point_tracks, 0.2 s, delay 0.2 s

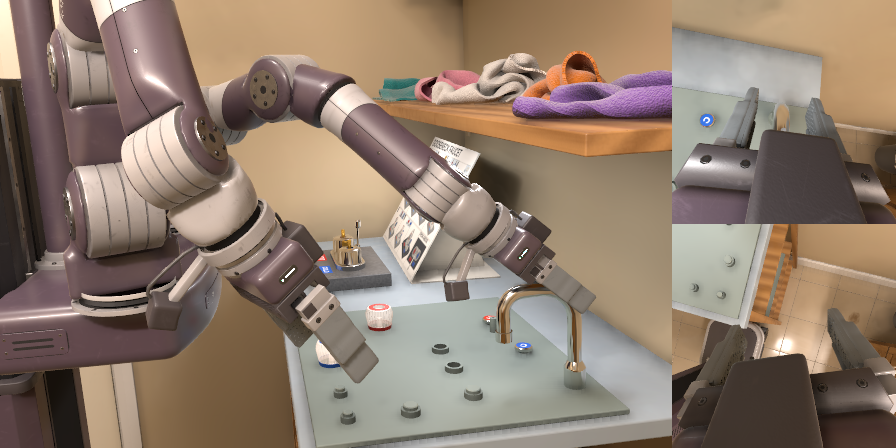R -7 111 615, 52 73 45, 53 14 -84, 94. L 301 87 861, 79 57 22, 12 20 -97, 56. Base. Camera 423, -6 -98 -21
0: (252.2, 251.5, 0.560)
1: (297.3, 326.6, 0.662)
2: (361.7, 363.1, 0.567)
10: (499.7, 237.9, 0.835)
11: (582.3, 299.7, 0.824)
12: (555.0, 282.1, 0.898)
base: (0.000, 0.000, 0.000)

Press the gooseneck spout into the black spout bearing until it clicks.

0: (252.0, 251.5, 0.561)
1: (297.2, 326.7, 0.662)
2: (361.6, 363.0, 0.567)
10: (499.5, 242.7, 0.836)
11: (581.9, 304.5, 0.825)
12: (554.7, 286.6, 0.899)
